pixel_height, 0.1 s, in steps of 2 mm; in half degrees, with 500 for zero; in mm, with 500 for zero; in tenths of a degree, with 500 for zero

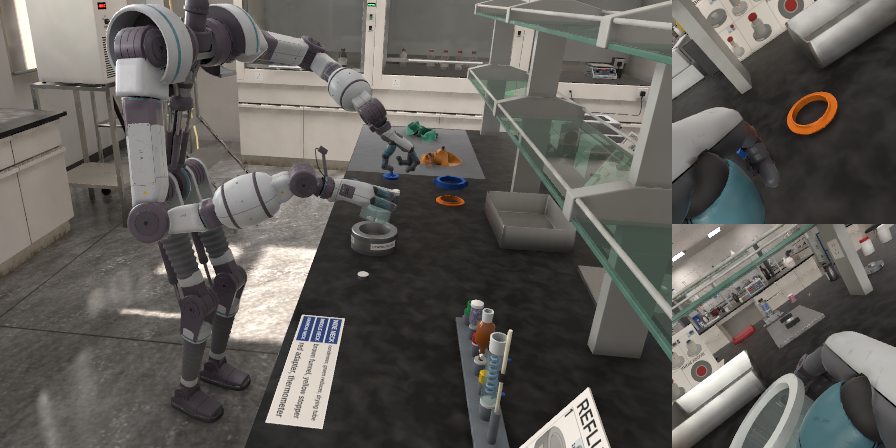R 148 556 1532, 62 43 66, 73 0 -69, 83, tips 21 3 153, 30 106 154, 6 107 155. L 262 624 2027, 0 100 1, -100 0 5, 26, tips 24 -26 133, 25 -90 135, 8 -54 93. Base. Camera 1512, 1 39 92, 100 -3 0

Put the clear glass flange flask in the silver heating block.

R378199476515500486485t502521500i500487499m500492499 L398171444500500500501t501500500i500500501m500501500 B500500500
